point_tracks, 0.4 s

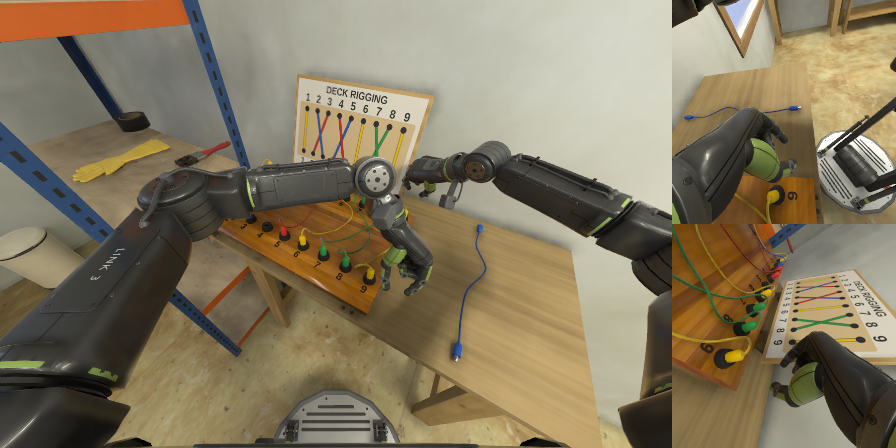R 233 -99 655, 14 34 93, -79 -52 31, 15, tips 16 26 124, 15 68 125, 6 43 74, -10 40 66, -22 39 59. L 121 124 438, -20 89 42, -97 -22 1, 15, tips 15 -25 124, 15 -68 126, 6 -44 74, -10 -40 66, -21 -39 59. Base. Head 0 46. Camera 520, 0 -69 -72
0: (423.8, 165.4, 0.543)
1: (420.0, 191.9, 0.649)
2: (409.2, 186.3, 0.660)
3: (0.016, 0.026, 0.124)
4: (0.015, 0.068, 0.125)
5: (0.006, 0.043, 0.074)
6: (-0.010, 0.040, 0.066)
7: (-0.022, 0.039, 0.059)
10: (418.8, 233.2, 0.388)
11: (388.2, 284.3, 0.438)
12: (405.9, 288.3, 0.438)
13: (0.015, -0.025, 0.124)
14: (0.015, -0.068, 0.126)
15: (0.006, -0.044, 0.074)
16: (-0.010, -0.040, 0.066)
17: (-0.021, -0.039, 0.059)
base: (0.000, 0.000, 0.000)
head: (-0.001, 0.800)

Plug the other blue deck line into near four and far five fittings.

0: (437.5, 186.7, 0.557)
1: (433.7, 199.9, 0.669)
2: (422.1, 196.0, 0.677)
3: (0.016, 0.025, 0.124)
7: (-0.021, 0.039, 0.059)
10: (432.9, 246.1, 0.418)
11: (405.8, 300.1, 0.445)
12: (423.8, 305.4, 0.440)
13: (0.015, -0.026, 0.124)
17: (-0.022, -0.039, 0.059)
